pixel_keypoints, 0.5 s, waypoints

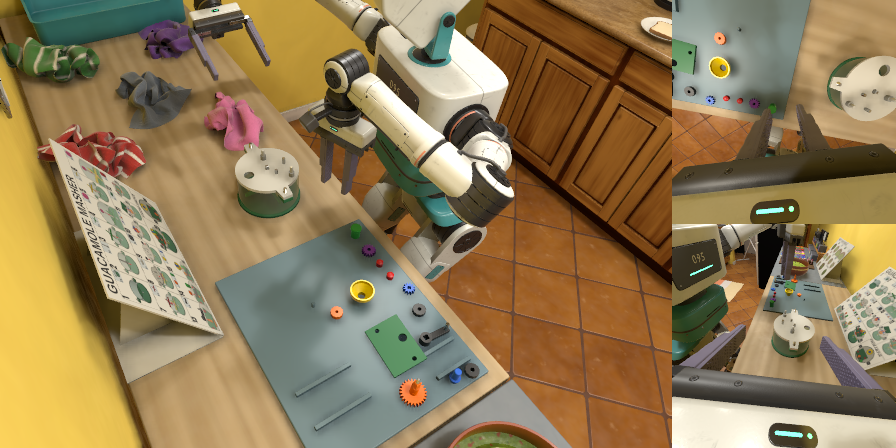R -234 -388 1187, 47 87 -16, -84 38 -39, 128. L 1 -89 1007, -7 65 76, -79 -50 36, 42. Base. Camera 893, 6 -66 -75

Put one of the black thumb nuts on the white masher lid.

R384206500431254500377276500 L581467414556518424585545419 B500500500
